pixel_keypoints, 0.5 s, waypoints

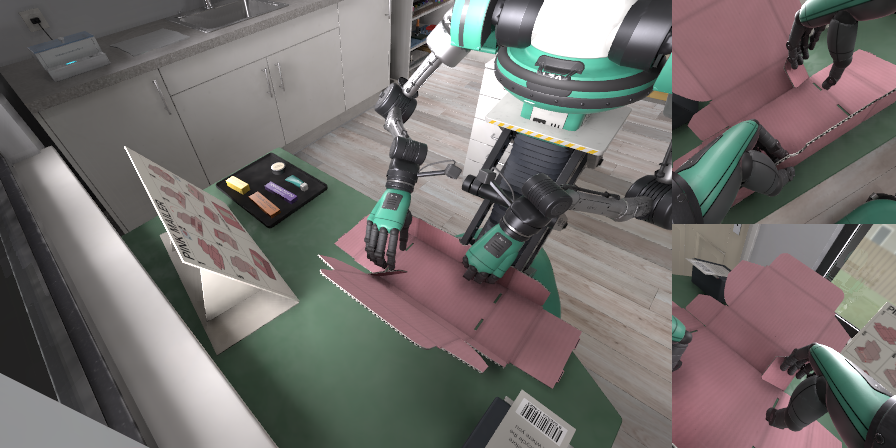R 130 66 745, 10 86 50, -53 47 -71, 59, tips 15 10 125, 21 83 126, 4 85 125, -12 85 122, -28 87 109. L 293 91 755, 7 42 90, 73 -64 24, 0, tips 15 -34 123, 19 -47 125, 4 -47 122, -12 -45 120, -28 -49 109. Base. Camera 643, -9 -70 -71

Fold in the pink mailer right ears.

R541450523552503533543538526t500500500i500502499r500500500l500500500 L648532510635558508629567508t502477491i500514494m500503498r501502499l500500500 B500500500
